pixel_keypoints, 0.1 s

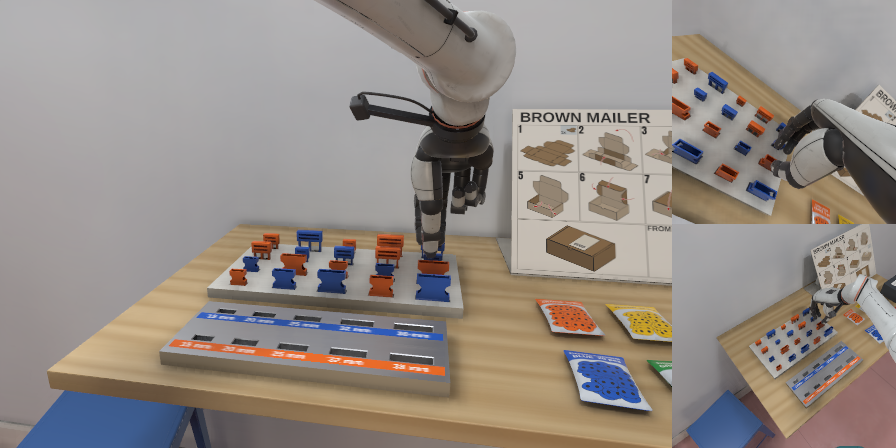R 143 21 702, 2 94 33, 19 -33 93, 22, tips 21 45 177, 33 88 178, 9 88 178, -14 57 94, -30 55 85. Base. Camera 318, -1 -96 -30

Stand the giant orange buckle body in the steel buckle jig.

R598404500593530497593513503t500500500i500500500m500500500r500500500l500500500
